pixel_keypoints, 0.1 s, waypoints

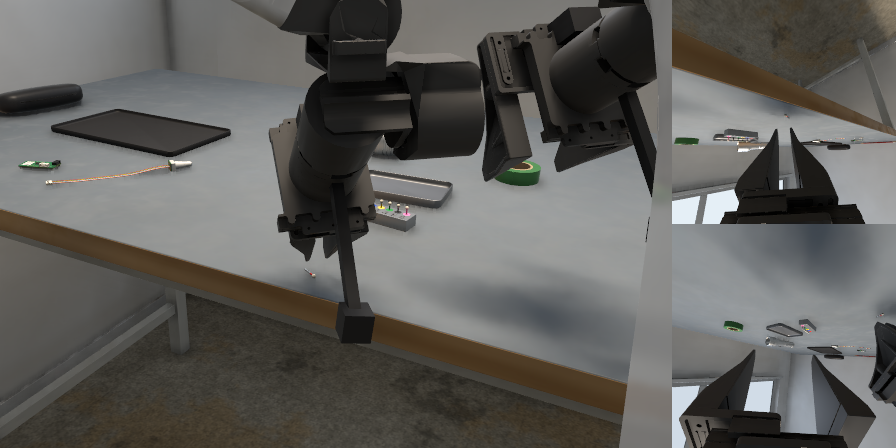R 173 -51 558, -28 20 94, -94 13 -31, 75. L -17 25 572, -17 30 94, -97 13 -22, 16. Camera 1085, 3 -91 -40

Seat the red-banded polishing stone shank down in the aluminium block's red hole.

R784343500733406500644422500 L502483501459547501500538502
